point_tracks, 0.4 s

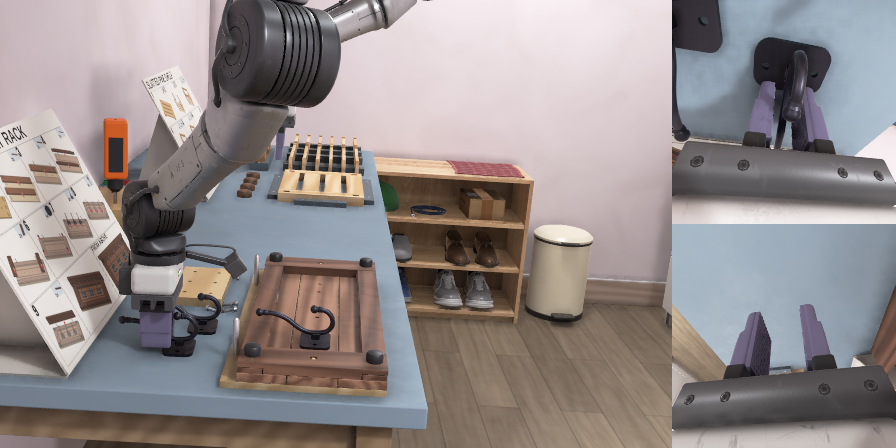R -127 -136 1604, -6 97 25, -100 -6 -1, 31. L -236 145 1137, -6 97 25, 4 25 -97, 20. Base. Camera 462, 6 -97 -25
0: (269.5, 85.6, 1.574)
1: (280.5, 151.1, 1.604)
2: (253.5, 149.6, 1.604)
10: (157.4, 245.5, 1.107)
11: (154.3, 338.3, 1.118)
12: (159.1, 327.1, 1.156)
base: (0.000, 0.000, 0.000)

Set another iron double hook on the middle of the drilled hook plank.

0: (269.5, 85.8, 1.574)
1: (280.5, 151.3, 1.604)
2: (253.5, 149.7, 1.604)
10: (157.3, 245.4, 1.107)
11: (155.4, 335.4, 1.128)
12: (157.9, 329.6, 1.147)
